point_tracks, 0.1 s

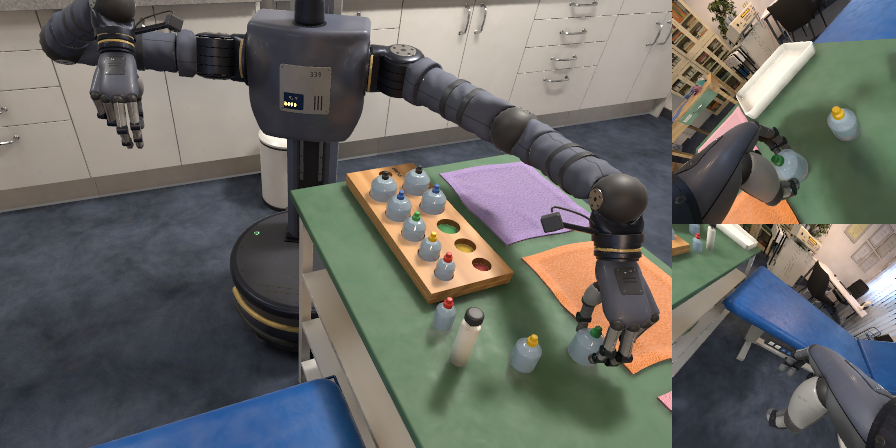R -371 -172 860, -6 78 63, 18 63 -76, 57, tips 15 11 124, 24 83 125, 6 83 125, -10 40 66, -21 39 60. L 393 181 711, -5 78 63, -9 -63 77, 37, tips 15 -20 124, 24 -73 125, 7 -72 125, -10 -40 62, -21 -40 56. Base. Camera 600, 5 -78 -63
0: (120.8, 66.9, 0.785)
1: (138.7, 121.1, 0.889)
2: (132.7, 140.8, 0.831)
3: (0.015, 0.011, 0.124)
4: (0.024, 0.083, 0.125)
5: (0.006, 0.083, 0.125)
6: (-0.010, 0.040, 0.066)
7: (-0.021, 0.039, 0.060)
10: (625.4, 286.8, 0.635)
11: (581.4, 325.8, 0.733)
12: (600.6, 356.6, 0.688)
13: (0.015, -0.020, 0.124)
14: (0.024, -0.073, 0.125)
15: (0.007, -0.072, 0.125)
16: (-0.010, -0.040, 0.062)
17: (-0.021, -0.040, 0.056)
base: (0.000, 0.000, 0.000)

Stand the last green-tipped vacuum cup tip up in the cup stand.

0: (120.8, 66.9, 0.785)
1: (138.7, 121.1, 0.890)
2: (132.7, 140.9, 0.831)
3: (0.015, 0.010, 0.124)
5: (0.007, 0.082, 0.125)
6: (-0.010, 0.040, 0.065)
10: (625.4, 286.8, 0.635)
11: (583.7, 329.5, 0.727)
12: (598.0, 352.4, 0.694)
13: (0.016, -0.034, 0.121)
14: (0.023, -0.065, 0.124)
15: (0.007, -0.065, 0.123)
16: (-0.010, -0.040, 0.059)
17: (-0.021, -0.040, 0.055)
base: (0.000, 0.000, -0.001)
